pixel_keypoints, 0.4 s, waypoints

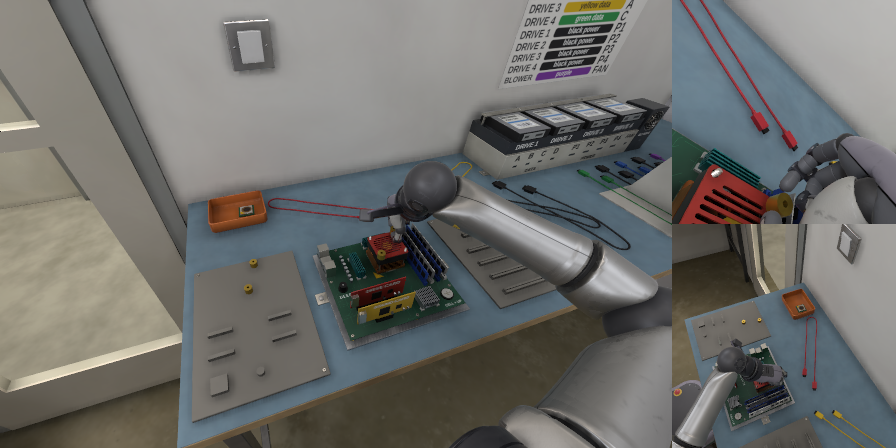R 114 17 602, 0 75 66, -1 -66 75, 10, tips 14 23 90, 15 56 92, 5 36 62, -8 34 55. Base. Head -30 42. Camera 475, 0 -74 -67

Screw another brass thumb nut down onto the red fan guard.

R566437498563519500551504499t500500500i500500500m500500500r499500500 B501501500 E499500
